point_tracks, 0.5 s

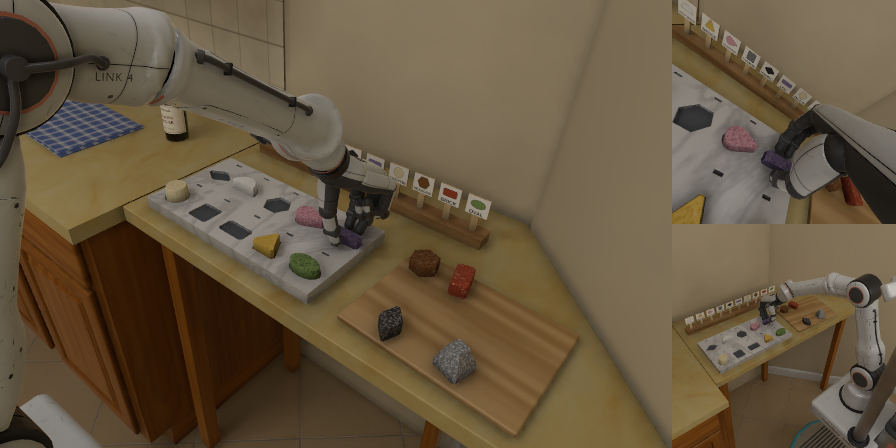R 19 10 941, -4 81 59, 65 -43 63, 33, tips 21 39 177, 34 94 179, 9 93 178, -14 58 87, -30 56 79. Base. Camera 604, 4 -81 -58
0: (348.5, 172.7, 0.871)
1: (335.7, 234.7, 0.925)
2: (353.9, 222.4, 0.958)
3: (0.021, 0.039, 0.177)
4: (0.034, 0.094, 0.179)
5: (0.009, 0.093, 0.178)
6: (-0.014, 0.058, 0.087)
7: (-0.030, 0.056, 0.079)
base: (0.000, 0.000, 0.000)

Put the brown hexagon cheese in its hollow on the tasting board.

0: (382.3, 166.7, 0.836)
1: (360.7, 233.6, 0.884)
2: (390.4, 217.0, 0.929)
3: (0.021, 0.026, 0.177)
4: (0.033, 0.107, 0.178)
5: (0.009, 0.107, 0.178)
6: (-0.014, 0.057, 0.093)
7: (-0.030, 0.056, 0.084)
